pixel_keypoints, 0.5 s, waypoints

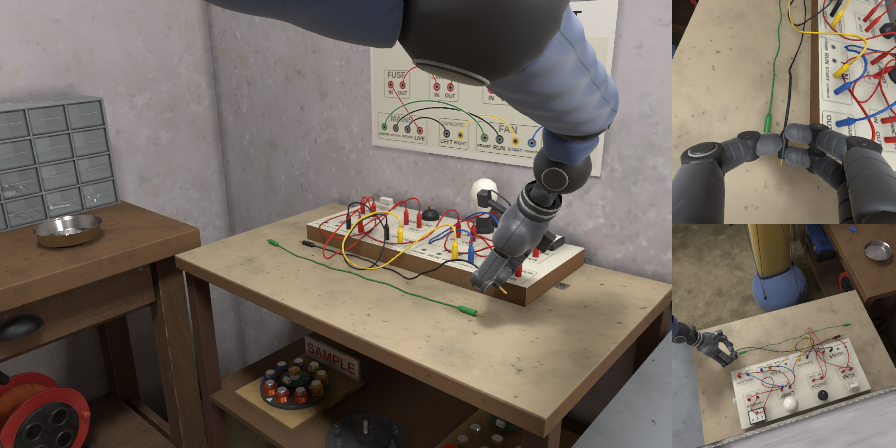R 264 94 1013, -20 66 72, 66 -46 60, 3, tips 0 -14 159, 15 10 160, -15 12 160. Base. Camera 496, -4 -95 -32

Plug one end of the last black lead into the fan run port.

R678543498629551523635543516t500509495i500493496m500491496 B500500500
